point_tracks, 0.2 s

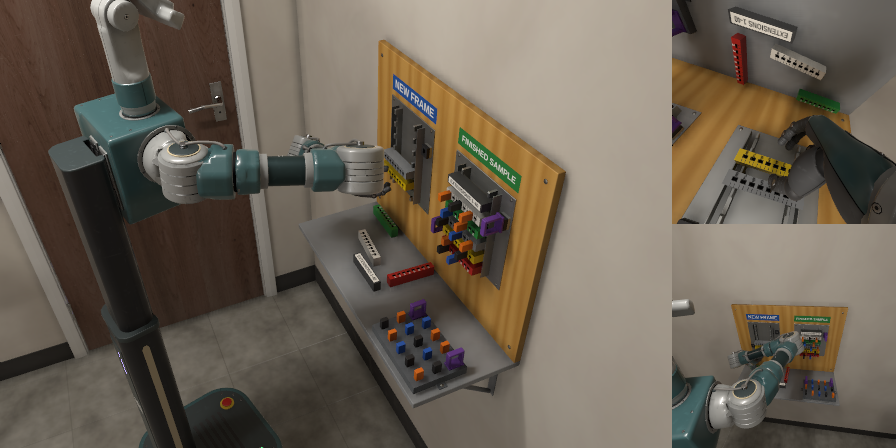R 125 -117 1545, 99 -12 -8, 13 70 70, 46, tips 15 16 124, 24 76 126, 6 77 125, -10 41 60, -21 40 55. Base. Camera 1974, -3 -79 -62
0: (337.2, 183.2, 1.554)
1: (382.4, 167.8, 1.521)
2: (384.4, 187.0, 1.568)
3: (0.015, 0.016, 0.124)
4: (0.024, 0.076, 0.126)
5: (0.006, 0.077, 0.125)
6: (-0.010, 0.041, 0.060)
7: (-0.021, 0.040, 0.055)
base: (0.000, 0.000, 0.000)

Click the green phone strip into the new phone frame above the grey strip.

0: (334.9, 182.1, 1.559)
1: (381.6, 168.4, 1.518)
2: (380.9, 192.2, 1.593)
3: (0.015, 0.000, 0.124)
4: (0.024, 0.093, 0.126)
5: (0.006, 0.094, 0.125)
6: (-0.010, 0.040, 0.065)
7: (-0.021, 0.039, 0.058)
